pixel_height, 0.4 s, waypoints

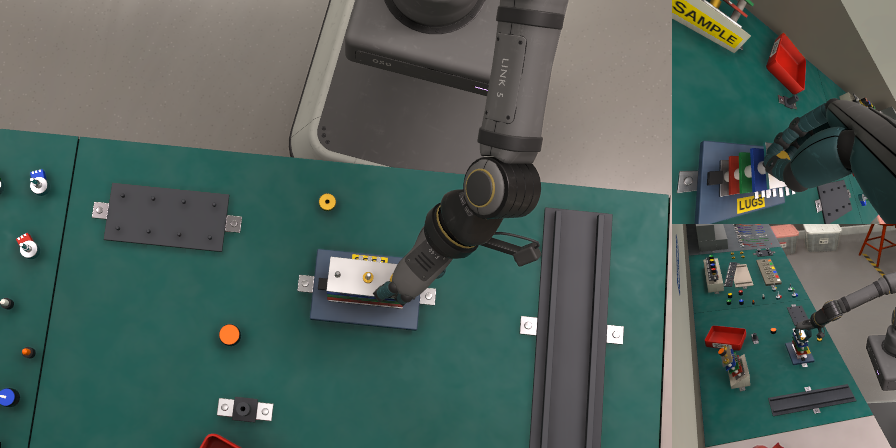R 74 1232 189, -11 99 6, -73 -4 -68, 5, tips 18 35 101, 19 47 105, 1 59 107. Base. Camera 1344, -1 98 21, 100 1 0

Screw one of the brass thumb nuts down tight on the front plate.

R401280112501502500501t501499500i500501500m500501500 B500500500
